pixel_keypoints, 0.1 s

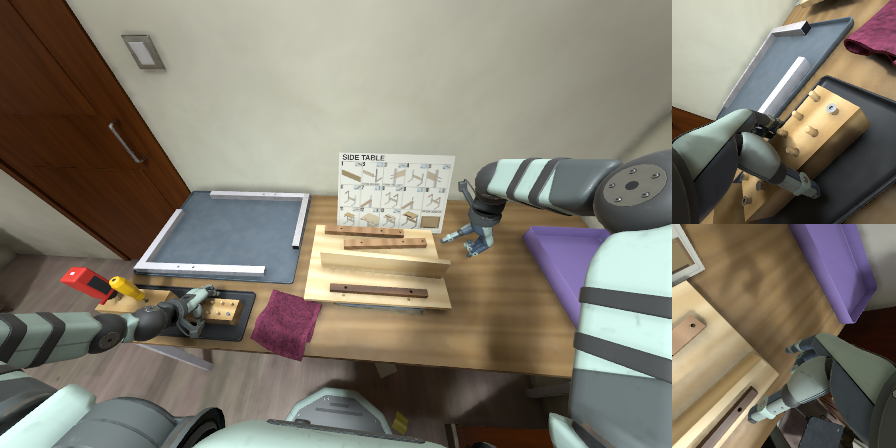R 336 66 620, -49 61 62, 86 44 25, 60, tips 13 -10 103, 13 89 104, 5 37 62, -9 34 56. L -385 257 682, 3 65 76, -8 76 -65, 81, tips 13 10 103, 18 -88 105, 3 -88 105, -11 -89 102. Base. Head 6 48. Camera 717, -1 -66 -75

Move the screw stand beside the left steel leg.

R660494501t500500500i500500500m500500500r500500500 L354601510t500499500i500500499m500500500r500500500 B500500500
